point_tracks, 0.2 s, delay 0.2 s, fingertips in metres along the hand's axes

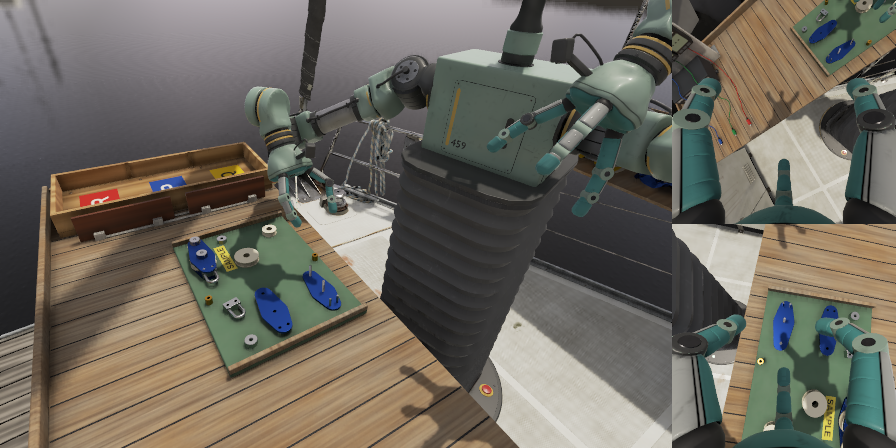R -61 -17 778, 34 94 5, -93 34 -11, 85, tips 0 -56 147, 42 24 147, -42 24 147. L 269 -69 489, -60 75 29, -40 -59 70, 142, tips 0 82 147, 71 -41 147, -71 -41 147. Base. Camera 1465, 5 -82 -57
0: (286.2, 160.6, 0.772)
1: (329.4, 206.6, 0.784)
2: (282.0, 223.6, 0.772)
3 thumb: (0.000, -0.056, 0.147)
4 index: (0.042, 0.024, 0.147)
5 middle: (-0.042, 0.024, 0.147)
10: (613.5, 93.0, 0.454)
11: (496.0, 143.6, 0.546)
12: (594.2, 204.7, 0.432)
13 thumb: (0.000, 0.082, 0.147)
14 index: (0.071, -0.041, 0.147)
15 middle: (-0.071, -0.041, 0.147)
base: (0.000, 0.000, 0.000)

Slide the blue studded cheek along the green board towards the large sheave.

0: (307.3, 186.7, 0.732)
1: (331.5, 238.0, 0.785)
2: (297.4, 244.1, 0.775)
3 thumb: (0.000, -0.040, 0.147)
4 index: (0.025, 0.015, 0.147)
5 middle: (-0.025, 0.014, 0.147)
10: (614.0, 93.1, 0.454)
11: (496.2, 143.6, 0.545)
12: (594.4, 204.9, 0.431)
